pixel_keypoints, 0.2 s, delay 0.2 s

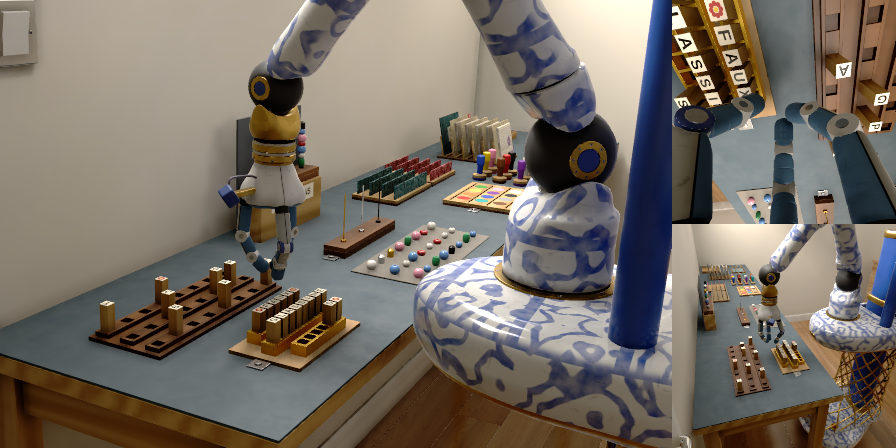R -93 56 1212, -5 96 28, -40 -28 88, 16, tips 0 -28 147, 9 5 147, -9 5 147. Base. Camera 482, 4 -96 -28

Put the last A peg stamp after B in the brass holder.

R407425529402550525408538530i500500500m500500500 B500500500
